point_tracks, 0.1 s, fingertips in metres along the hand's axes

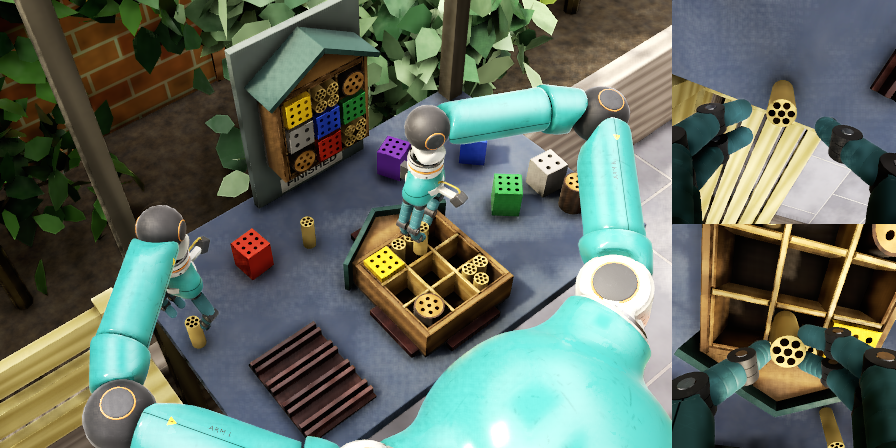R 155 2 1412, 5 66 75, -61 62 -50, 17, tips 0 -17 145, 12 18 146, -12 17 146. L -253 157 1358, 4 64 77, 84 39 -37, 47, tips 0 32 145, 12 -32 146, -12 -32 146. Base. Camera 1222, -5 -64 -76
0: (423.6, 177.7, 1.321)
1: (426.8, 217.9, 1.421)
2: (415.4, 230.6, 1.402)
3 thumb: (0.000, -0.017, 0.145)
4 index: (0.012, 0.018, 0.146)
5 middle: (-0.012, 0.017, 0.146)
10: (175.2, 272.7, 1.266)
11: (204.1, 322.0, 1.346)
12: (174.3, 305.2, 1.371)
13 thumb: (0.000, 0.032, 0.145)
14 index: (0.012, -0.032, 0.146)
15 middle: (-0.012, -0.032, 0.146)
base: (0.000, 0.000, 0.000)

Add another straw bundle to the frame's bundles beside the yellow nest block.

0: (423.6, 184.5, 1.334)
1: (424.5, 226.3, 1.430)
2: (417.6, 234.1, 1.419)
3 thumb: (0.000, -0.006, 0.141)
4 index: (0.012, 0.011, 0.144)
5 middle: (-0.012, 0.009, 0.144)
10: (175.2, 272.6, 1.266)
11: (203.2, 321.4, 1.346)
12: (175.3, 305.6, 1.370)
13 thumb: (0.000, 0.028, 0.145)
14 index: (0.012, -0.029, 0.146)
15 middle: (-0.012, -0.029, 0.146)
